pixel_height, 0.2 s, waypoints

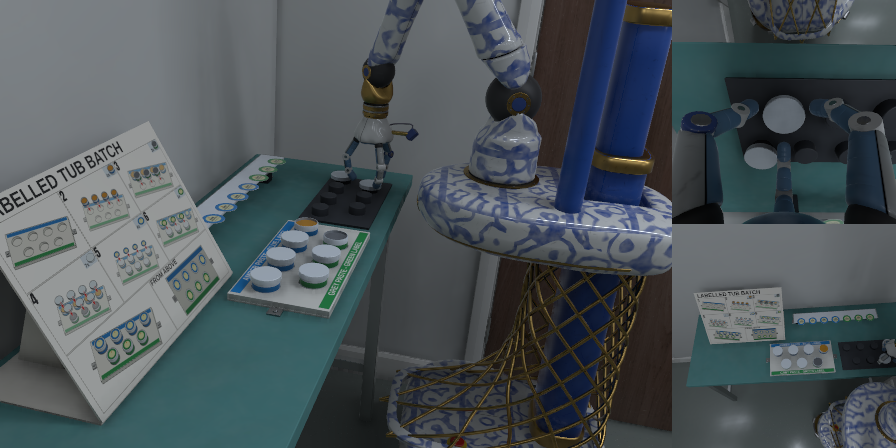R 113 536 1522, 0 100 0, -69 0 -73, 65, tips 0 -41 146, 35 20 146, -35 20 146. Base. Camera 578, 2 40 92, 100 -6 0

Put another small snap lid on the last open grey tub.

R369180031500500501499t500501500i500499500m500500500
